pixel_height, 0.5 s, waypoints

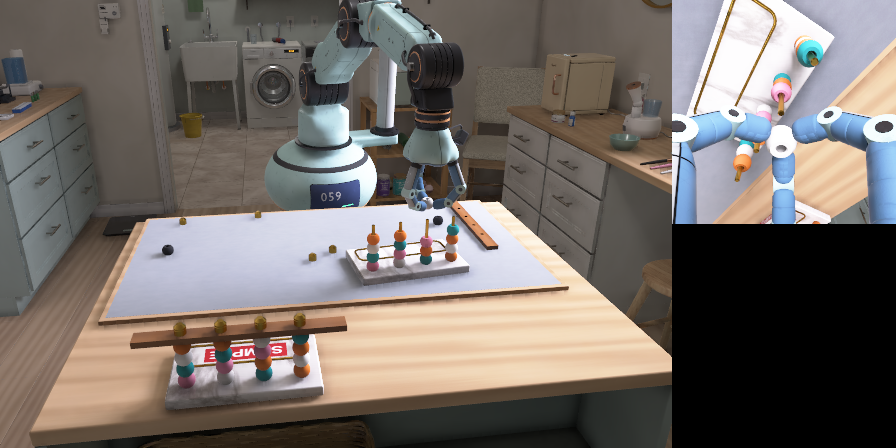R 162 376 984, 0 100 0, 24 0 -97, 19, tips 0 -19 132, 14 7 132, -15 8 132. Base. Camera 516, 0 38 92, 100 1 0

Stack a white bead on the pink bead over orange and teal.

R427214124499500499485t500502499i497499498m502499499 B500500500
